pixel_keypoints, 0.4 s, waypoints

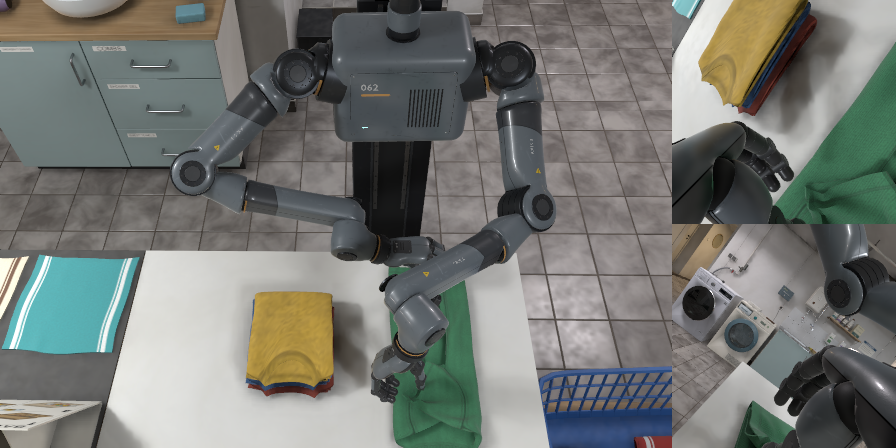R 215 94 1464, 51 52 68, 86 -30 -42, 37, tips 17 20 123, 26 73 124, 6 73 125, -15 73 121. L 139 317 1272, 40 74 54, 88 -15 -45, 37, tips 17 -20 124, 26 -74 124, 6 -74 125, -15 -73 121. Base. Camera 1284, -3 -60 -80

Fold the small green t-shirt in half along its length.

R563498458564546465588544468t500500500i500500500m500500500r500500500 L556664444590706463565717454t500501500i500499500m500500499r500500500 B500500500
